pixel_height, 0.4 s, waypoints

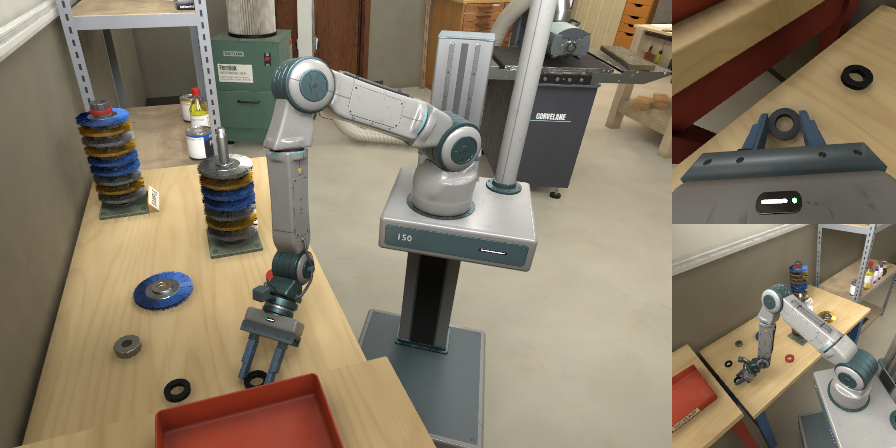R -143 712 609, -28 64 -71, -93 0 37, 43. Base. Camera 730, 1 52 85, 100 -1 0

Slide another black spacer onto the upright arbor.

R253352043499501501490 B500500500
